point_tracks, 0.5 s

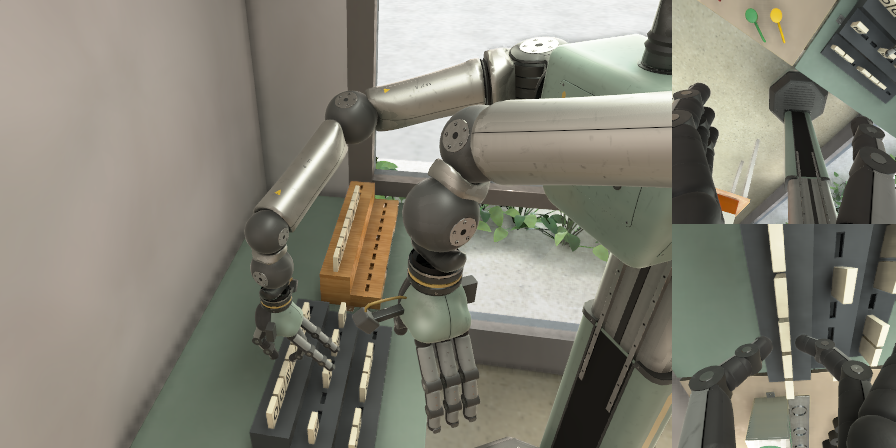R -107 265 1106, 3 81 59, 98 9 -17, 21, tips 0 -20 145, 23 103 129, 0 19 146, -23 103 129. L 112 180 685, 3 81 58, -31 -54 78, 126, tips 0 76 145, 23 -74 147, 0 -74 147, -23 -74 147. Base. Camera 1796, -2 -81 -58
0: (277.1, 311.2, 1.036)
1: (272.8, 351.7, 1.110)
2: (292.3, 354.4, 1.103)
3: (0.000, -0.020, 0.145)
4: (0.023, 0.103, 0.129)
5: (0.000, 0.019, 0.146)
6: (-0.023, 0.103, 0.129)
10: (431.2, 295.3, 0.616)
11: (400.8, 325.4, 0.742)
12: (451.5, 412.7, 0.628)
13: (0.000, 0.076, 0.145)
14: (0.023, -0.074, 0.147)
15: (0.000, -0.074, 0.147)
16: (-0.023, -0.074, 0.147)
base: (0.000, 0.000, 0.000)

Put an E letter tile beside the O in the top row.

0: (275.6, 317.6, 1.034)
1: (271.0, 357.7, 1.108)
2: (290.7, 360.6, 1.101)
6: (-0.023, 0.102, 0.130)
10: (431.6, 294.7, 0.616)
11: (401.0, 324.8, 0.743)
12: (451.6, 412.0, 0.629)
